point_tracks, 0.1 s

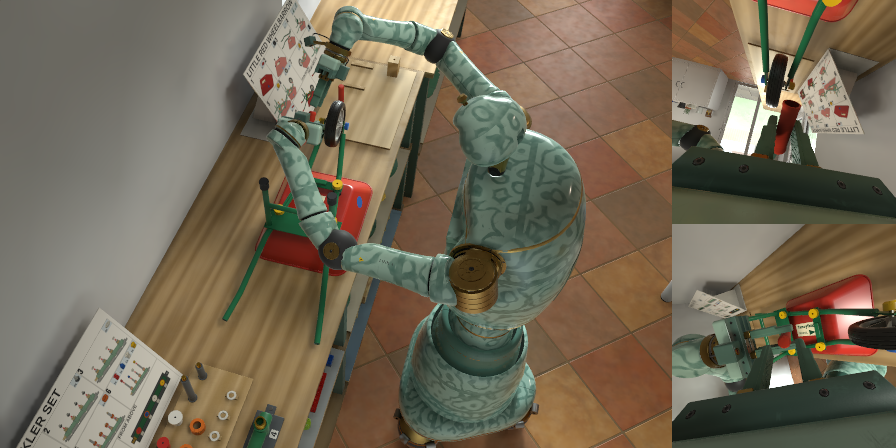R -50 -319 1744, -39 88 28, 23 -20 95, 32. L -66 -264 1765, 25 -31 92, -96 -23 18, 20. Base. Camera 2391, 0 -59 -80
0: (333.6, 57.1, 1.710)
1: (313.3, 101.1, 1.719)
2: (318.4, 100.5, 1.769)
10: (296.2, 131.3, 1.655)
11: (302.7, 121.5, 1.769)
12: (317.0, 124.5, 1.761)
base: (0.000, 0.000, 0.000)

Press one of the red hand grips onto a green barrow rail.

0: (337.6, 49.3, 1.702)
1: (317.4, 93.7, 1.714)
2: (322.5, 92.8, 1.763)
10: (296.3, 134.0, 1.647)
11: (306.3, 124.9, 1.760)
12: (313.4, 126.9, 1.756)
